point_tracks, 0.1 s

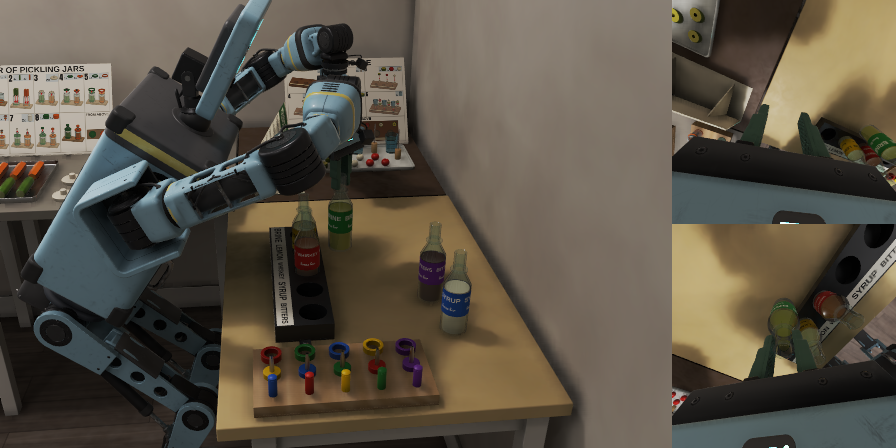R 11 -95 1573, -2 89 46, -62 35 -70, 25. L -4 -286 1864, -1 89 45, 33 43 -84, 42. Base. Camera 861, 1 -89 -46
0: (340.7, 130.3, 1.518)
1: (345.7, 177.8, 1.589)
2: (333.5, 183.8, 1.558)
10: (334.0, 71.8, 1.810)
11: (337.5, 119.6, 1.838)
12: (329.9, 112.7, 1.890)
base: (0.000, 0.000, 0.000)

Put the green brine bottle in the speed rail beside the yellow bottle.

0: (330.4, 122.8, 1.559)
1: (332.4, 170.9, 1.621)
2: (327.0, 173.4, 1.607)
10: (333.9, 71.8, 1.810)
11: (337.5, 119.7, 1.838)
12: (329.9, 112.7, 1.890)
